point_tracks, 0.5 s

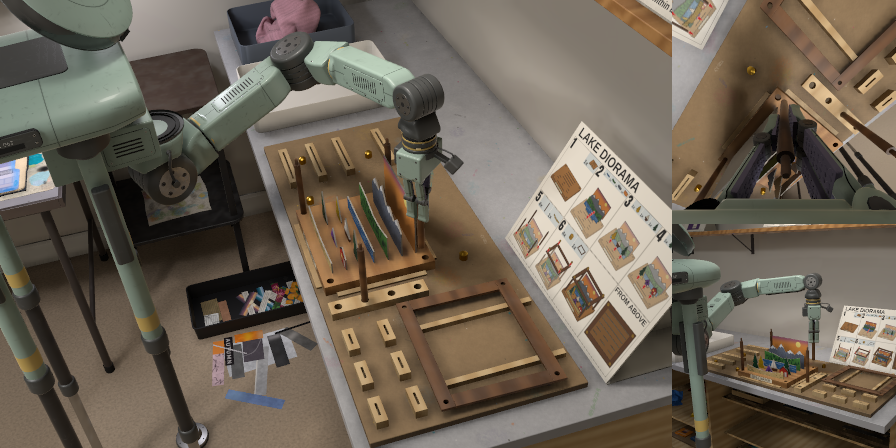R 165 -31 1521, 8 78 62, -57 55 -61, 11. Base. Camera 1126, -9 -77 -63
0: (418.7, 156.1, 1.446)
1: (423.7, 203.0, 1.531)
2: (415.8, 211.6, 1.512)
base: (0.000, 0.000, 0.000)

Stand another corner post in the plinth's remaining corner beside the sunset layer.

0: (423.0, 162.1, 1.466)
1: (426.2, 209.1, 1.548)
2: (421.9, 214.9, 1.535)
